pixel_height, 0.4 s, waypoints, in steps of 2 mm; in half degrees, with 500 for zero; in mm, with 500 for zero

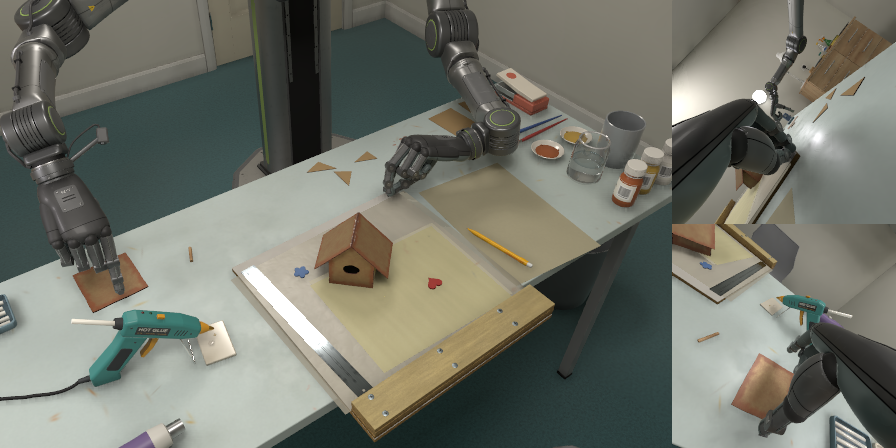R -398 766 736, 0 100 -1, 57 -1 -82, 83, tips 17 -12 147, 18 124 148, 7 52 91, -12 48 79, -25 47 71. L 117 796 971, -57 70 -42, 77 64 1, 0, tips 17 -57 145, 29 -63 150, 8 -64 151, -12 -49 74, -26 -47 67. Camera 1557, 0 68 74, 100 0 0

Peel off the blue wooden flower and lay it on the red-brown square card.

R108261396497501500489t501510501i500494501m501499497r500500500l500500500 L393190378501500500501t502503501i499505498m500508497r500500500l501500500
